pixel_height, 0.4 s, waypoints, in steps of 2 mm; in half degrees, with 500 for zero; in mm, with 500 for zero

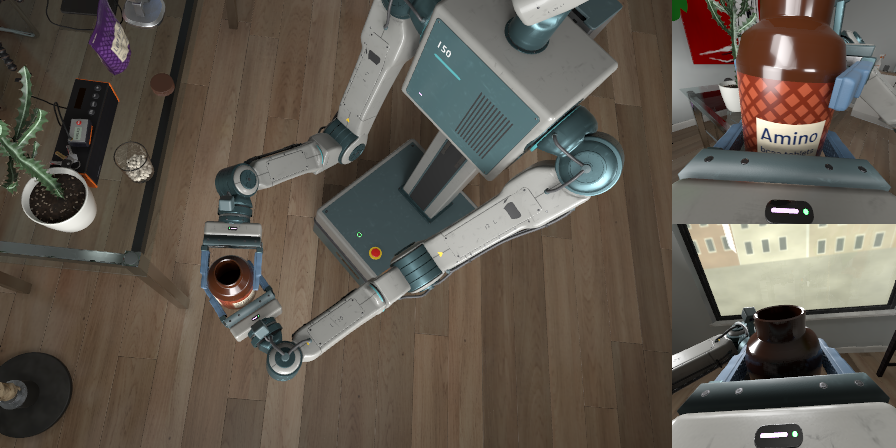R -102 988 192, -1 12 -99, -100 0 1, 89. L -110 1059 215, -57 9 81, 82 0 58, 91. Camera 1987, 10 94 31, 99 -11 0

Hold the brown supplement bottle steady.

R228280513500500501490 L228276478500500500490
